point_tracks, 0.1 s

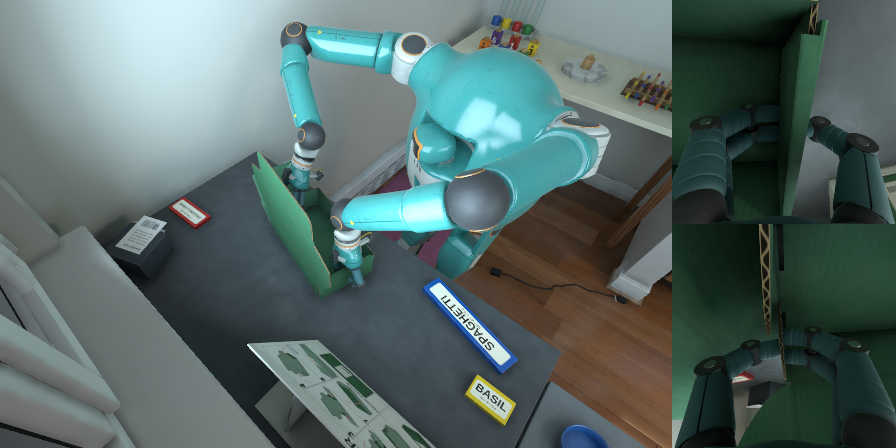R -148 -48 1066, -36 77 52, 54 63 -56, 0, tips 0 -10 129, 12 5 130, -12 5 130. L 32 145 945, 4 70 71, 52 59 -61, 5, tips 0 12 127, 12 -10 128, -12 -10 128. Base. Camera 838, 1 -64 -77
0: (297.4, 172.5, 1.003)
1: (283.3, 204.8, 1.071)
2: (286.4, 208.9, 1.060)
3: (0.000, -0.010, 0.129)
4: (0.012, 0.005, 0.130)
5: (-0.012, 0.005, 0.130)
10: (346.7, 248.4, 0.860)
11: (349.8, 281.6, 0.938)
12: (344.7, 275.1, 0.953)
13: (0.000, 0.012, 0.127)
14: (0.012, -0.010, 0.128)
15: (-0.012, -0.010, 0.128)
base: (0.000, 0.000, 0.000)

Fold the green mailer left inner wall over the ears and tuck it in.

0: (297.0, 172.9, 1.004)
1: (283.2, 205.2, 1.073)
2: (286.3, 209.3, 1.061)
3: (0.000, 0.000, 0.123)
4: (0.012, -0.008, 0.120)
5: (-0.012, -0.003, 0.125)
10: (346.8, 252.3, 0.870)
11: (350.0, 284.4, 0.948)
12: (345.7, 279.1, 0.961)
13: (0.000, 0.001, 0.122)
14: (0.012, -0.001, 0.125)
15: (-0.012, -0.001, 0.125)
